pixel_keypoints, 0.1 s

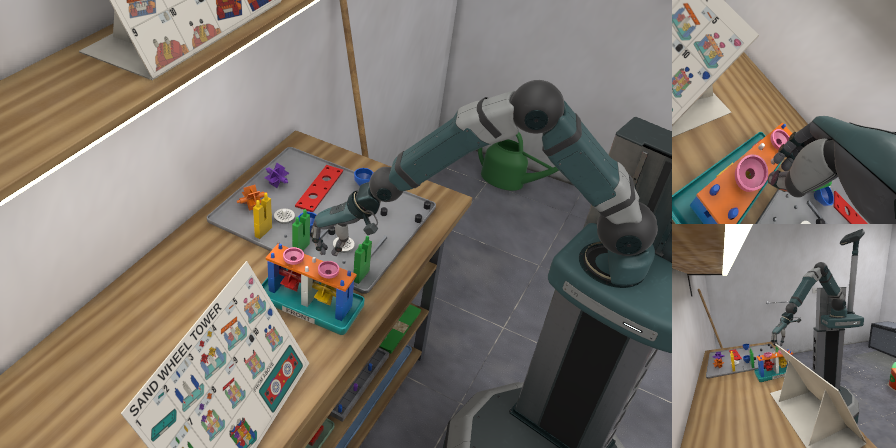R -16 60 1675, -6 78 62, -96 -23 19, 12, tips 15 33 124, 21 60 125, 4 60 125. Base. Camera 1332, 3 -75 -66

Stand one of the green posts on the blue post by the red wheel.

R512463516516528512501521515t500500500i500500500m500500500
